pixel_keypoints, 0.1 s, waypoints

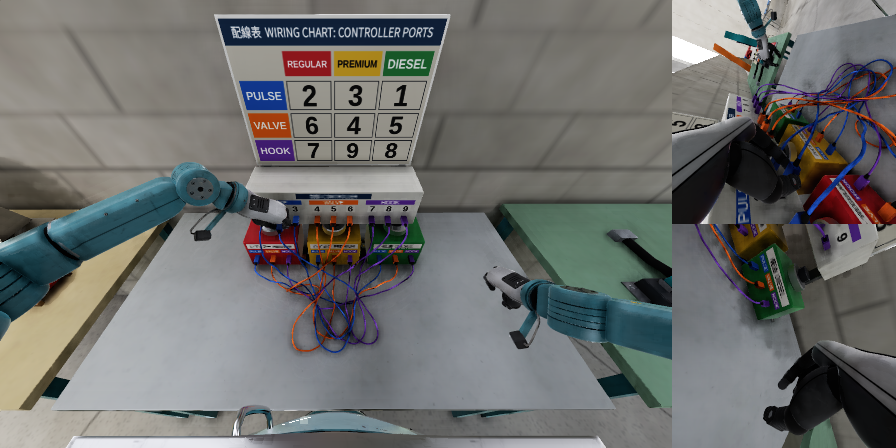R 408 177 560, 40 55 73, -29 -69 67, 16, tips 15 25 124, 15 69 125, 6 43 74. L -149 5 584, 0 33 94, -100 0 0, 2, tips 16 -35 124, 16 -60 125, 6 -45 63. Base. Head 0 46. Camera 663, 0 -69 -72

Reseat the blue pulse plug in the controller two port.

R669577499666612505657596496t501500500i500500500m500500500 L428474498439501498445501499t501486495i502515494m500500500 B500500500
